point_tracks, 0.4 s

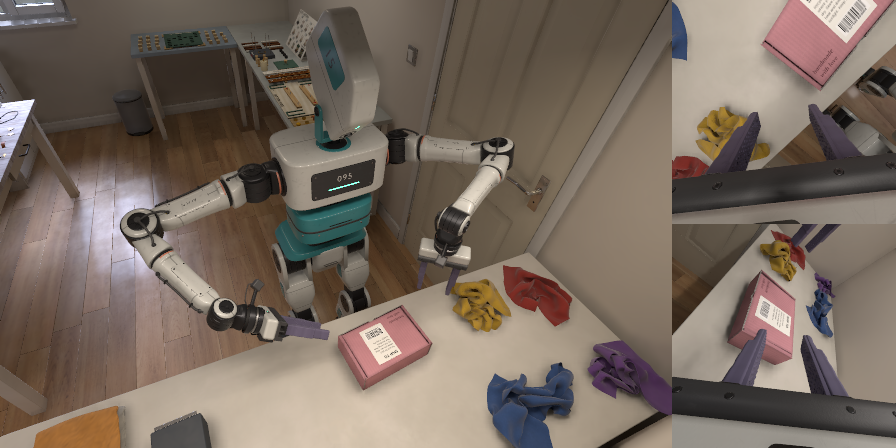R -43 283 959, 88 27 40, 40 6 -92, 50. L 288 184 1063, -1 74 67, -96 -20 21, 70. Base. Camera 1054, 2 -72 -69
0: (276.2, 322.6, 0.912)
1: (314.3, 325.4, 0.991)
2: (323.7, 334.2, 0.927)
10: (441.3, 258.1, 0.982)
11: (417.5, 282.0, 1.072)
12: (448.6, 289.2, 1.054)
base: (0.000, 0.000, 0.000)

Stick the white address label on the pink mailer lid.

done
